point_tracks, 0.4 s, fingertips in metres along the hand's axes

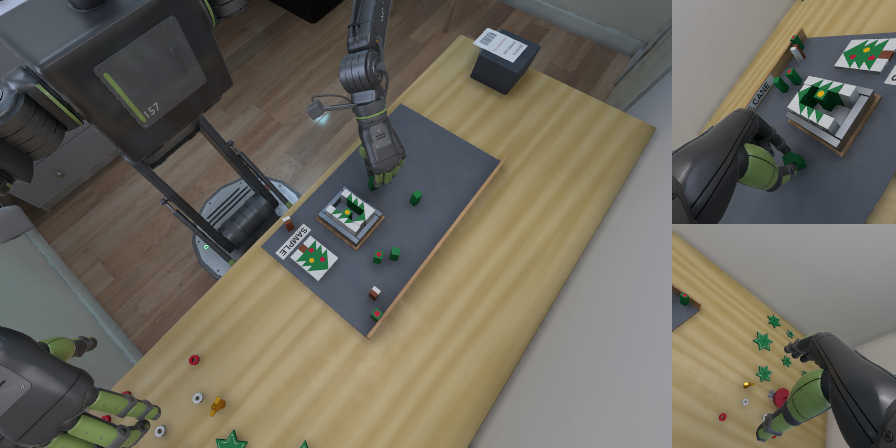R -251 177 368, 4 39 92, 77 58 -28, 96, tips 15 -12 123, 21 106 124, 4 106 125, -13 107 122, -28 104 102. L 84 -102 717, 5 39 92, -41 -83 38, 5, tips 15 -32 125, 16 -60 126, 6 -44 74, -10 -40 66, -21 -39 59. Base. Camera 672, -4 -40 -92
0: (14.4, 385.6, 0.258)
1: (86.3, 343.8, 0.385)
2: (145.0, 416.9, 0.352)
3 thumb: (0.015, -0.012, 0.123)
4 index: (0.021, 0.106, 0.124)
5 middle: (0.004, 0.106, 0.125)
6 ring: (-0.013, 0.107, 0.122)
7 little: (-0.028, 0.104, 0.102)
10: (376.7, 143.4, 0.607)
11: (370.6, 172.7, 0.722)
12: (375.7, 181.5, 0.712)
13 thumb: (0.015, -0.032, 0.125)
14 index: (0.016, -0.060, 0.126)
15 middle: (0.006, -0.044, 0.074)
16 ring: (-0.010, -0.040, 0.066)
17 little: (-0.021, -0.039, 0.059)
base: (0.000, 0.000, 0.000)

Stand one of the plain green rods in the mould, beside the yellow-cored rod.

0: (14.9, 385.6, 0.258)
1: (86.5, 343.8, 0.385)
2: (145.2, 416.8, 0.352)
10: (375.8, 139.2, 0.591)
11: (371.0, 170.0, 0.705)
12: (375.6, 177.0, 0.698)
13 thumb: (0.016, -0.036, 0.123)
14 index: (0.016, -0.055, 0.124)
15 middle: (0.006, -0.044, 0.070)
16 ring: (-0.010, -0.041, 0.062)
17 little: (-0.021, -0.039, 0.056)
